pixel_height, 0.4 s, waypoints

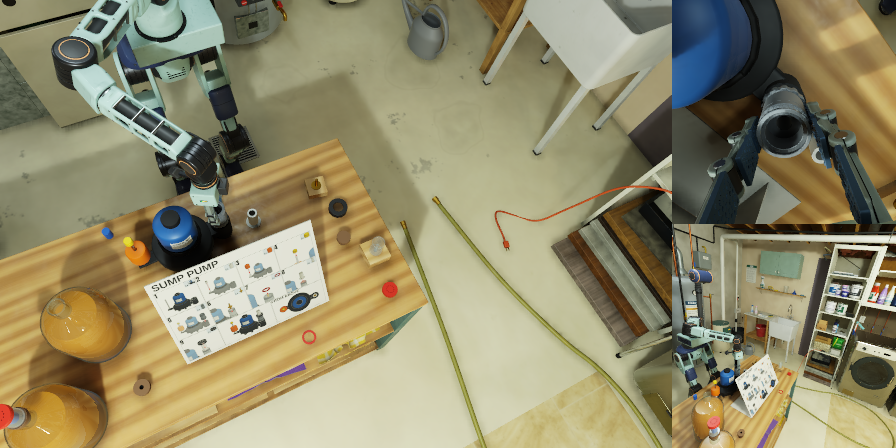R -231 1246 584, 1 100 0, 5 -1 100, 47. Base. Camera 1388, 7 91 41, 100 -8 0

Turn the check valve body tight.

R215209142500501501515 B500500500
